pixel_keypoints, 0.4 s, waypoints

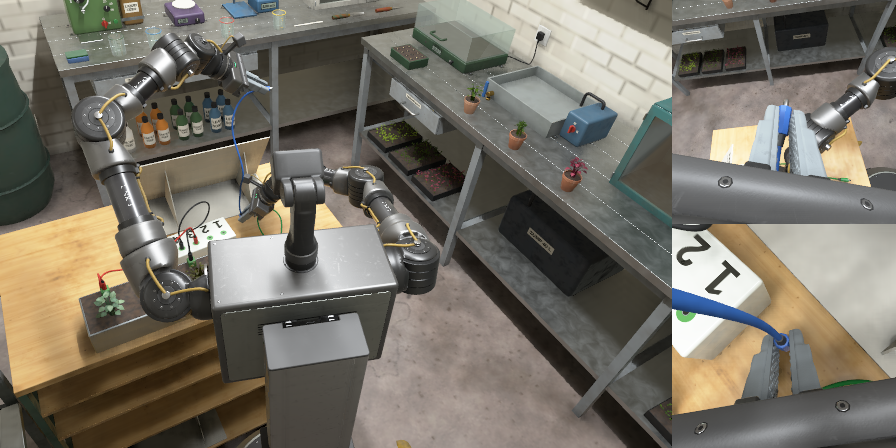R -309 -24 1728, -68 50 53, 2 -72 70, 12. L -195 -365 1385, 68 19 71, 25 85 -46, 11. Base. Camera 1257, 7 -72 -69

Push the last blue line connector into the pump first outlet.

R421445454397479457398472453 L372280494411318490408314490 B500500499
